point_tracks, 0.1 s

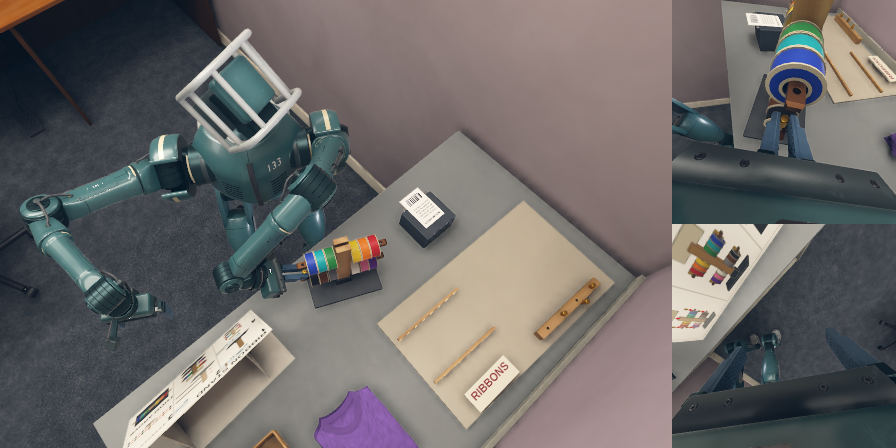R -475 235 1121, 1 41 91, -98 17 -6, 110. L -91 129 1190, 79 1 61, 29 87 -39, 12. Base. Camera 1274, -1 -41 -91
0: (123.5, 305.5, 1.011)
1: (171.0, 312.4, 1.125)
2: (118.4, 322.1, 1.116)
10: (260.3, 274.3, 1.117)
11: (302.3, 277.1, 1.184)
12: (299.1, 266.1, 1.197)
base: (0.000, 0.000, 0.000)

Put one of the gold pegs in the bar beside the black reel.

0: (123.6, 305.4, 1.011)
1: (171.1, 312.3, 1.125)
2: (118.5, 322.1, 1.116)
10: (260.6, 274.9, 1.121)
11: (302.3, 277.1, 1.189)
12: (299.4, 267.3, 1.200)
